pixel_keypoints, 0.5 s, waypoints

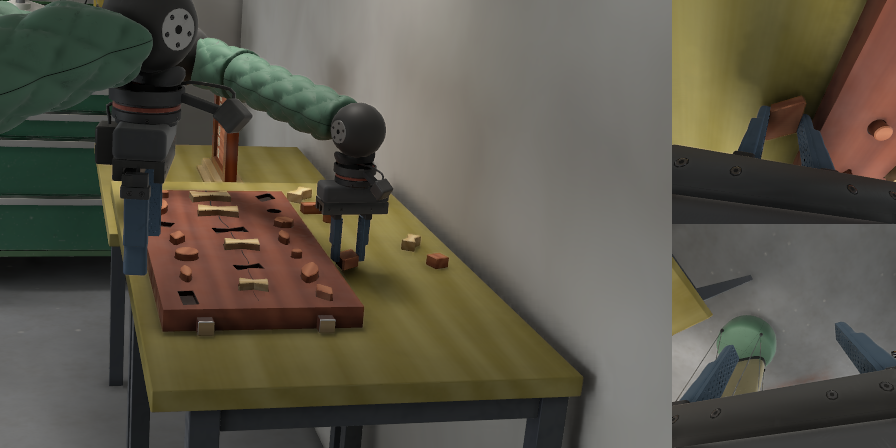R -185 17 1076, -7 96 28, 5 29 -96, 110. L 20 48 1853, -8 96 28, -95 1 -31, 32. Base. Camera 568, 8 -96 -28

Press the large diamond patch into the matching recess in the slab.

R310342500 L500374523482477523506476522 B500500500
